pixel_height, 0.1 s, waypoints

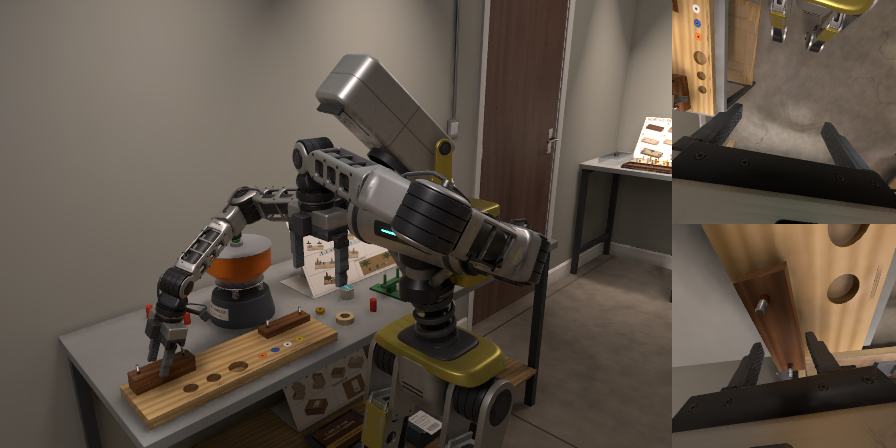R -441 697 1103, -30 95 -10, 63 12 -76, 59. L -42 380 900, 0 100 0, 66 0 -75, 110. Base. Camera 773, -1 31 95, 100 3 0

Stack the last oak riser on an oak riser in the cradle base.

R157362077500500500500 L318269392 B499500500
